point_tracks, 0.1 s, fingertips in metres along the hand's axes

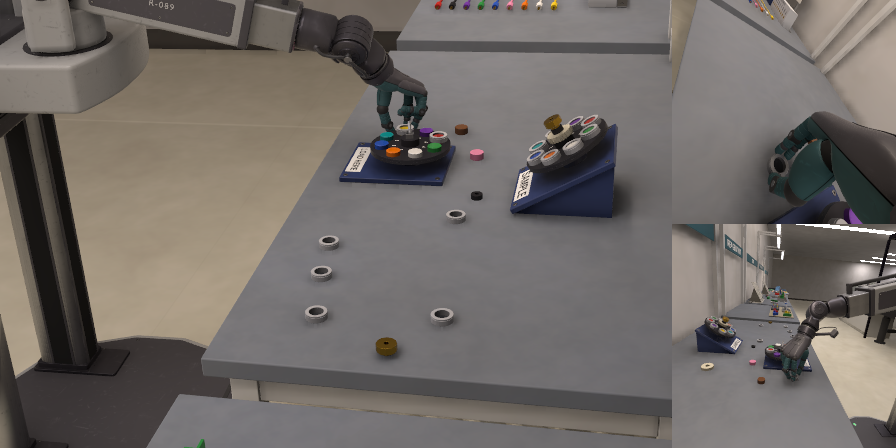R 126 -186 2147, 6 89 45, 83 -30 47, 27, tips 15 25 122, 24 66 123, 6 68 123, -9 30 75, -18 31 67. Base. Camera 831, -7 -89 -45
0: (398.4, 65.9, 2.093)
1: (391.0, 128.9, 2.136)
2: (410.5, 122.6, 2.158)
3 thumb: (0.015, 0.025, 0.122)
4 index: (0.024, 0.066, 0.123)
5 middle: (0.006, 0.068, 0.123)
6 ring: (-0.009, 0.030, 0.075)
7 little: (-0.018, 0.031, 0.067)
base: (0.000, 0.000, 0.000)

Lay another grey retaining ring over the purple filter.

0: (398.9, 49.8, 2.074)
1: (394.7, 112.7, 2.120)
2: (408.1, 108.5, 2.135)
3 thumb: (0.015, 0.030, 0.121)
4 index: (0.024, 0.062, 0.122)
5 middle: (0.006, 0.065, 0.122)
6 ring: (-0.009, 0.030, 0.071)
7 little: (-0.017, 0.031, 0.065)
